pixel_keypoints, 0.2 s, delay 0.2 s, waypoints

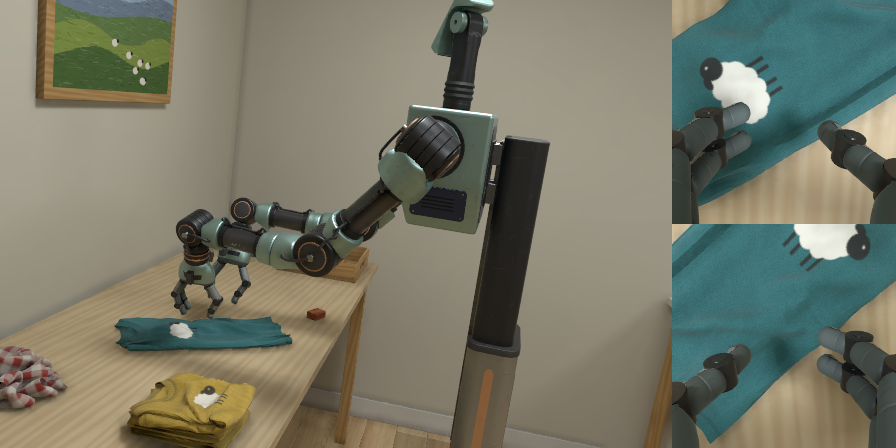R -303 192 1705, -24 97 -8, -94 -21 25, 49, tips 0 -33 146, 12 33 147, -12 33 147. L -344 213 1566, -9 88 47, 95 22 -22, 49, tips 0 34 145, 12 -33 147, -12 -33 147. Base. Camera 646, 12 -97 -19

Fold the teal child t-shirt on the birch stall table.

R399540500400609500376599501t500500500i500500500m500500500 L361566500373631501350622500t500500500i500500500 B512375618
